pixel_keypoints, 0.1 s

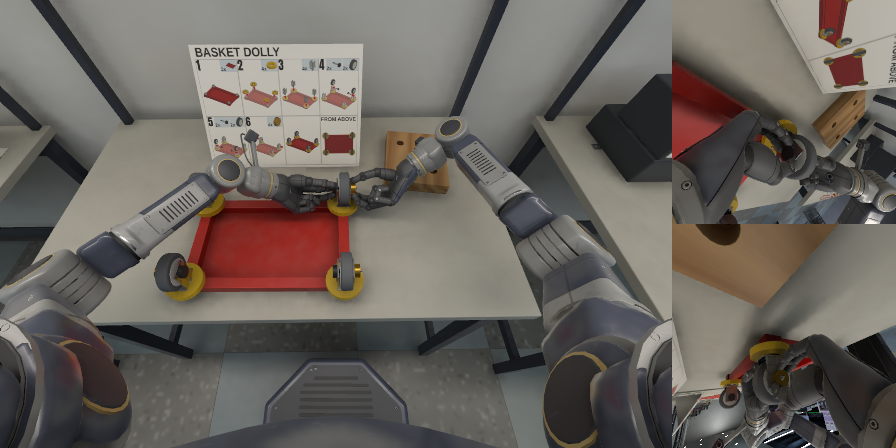R 48 -86 665, -100 1 1, 2 90 44, 19, tips 16 29 124, 23 63 124, 6 64 124, -10 40 59, -21 40 54. L -12 -84 662, 100 0 0, 0 -25 -97, 18, tips 17 -30 124, 24 -64 125, 6 -63 125, -10 -43 56, -22 -41 51. Base. Head 0 57. Camera 598, 0 -54 -84

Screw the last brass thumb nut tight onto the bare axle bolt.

R568444499518437502518452494t500501500i500500500m500499499r500500501l500500500 L443445501494442512494448490t499484495i499506498m501505498r500500500l500500500 B500500500
